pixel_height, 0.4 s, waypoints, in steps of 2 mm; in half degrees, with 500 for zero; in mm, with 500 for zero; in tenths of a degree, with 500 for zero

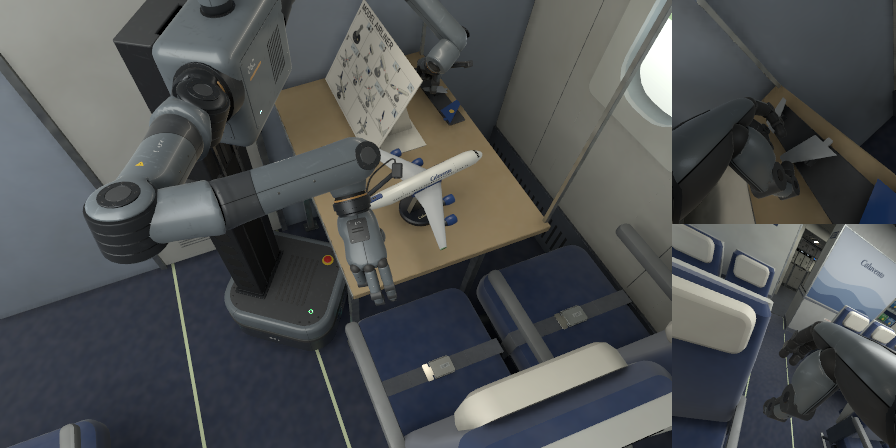R 40 753 373, 23 95 -20, 5 -21 -98, 63, tips 17 7 123, 27 86 125, 6 86 124, -13 40 67. L 250 1049 1229, -1 100 2, 15 3 -99, 20, tips 17 -21 108, 26 -72 109, 6 -44 75, -13 -41 66. Base. Camera 1939, -5 84 55, 100 6 0

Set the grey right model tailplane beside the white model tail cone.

R382277593t500500500i500500500m500500500r500500499 L428090433501501500501t500500500i500500500m500500500r500500499 B500500500
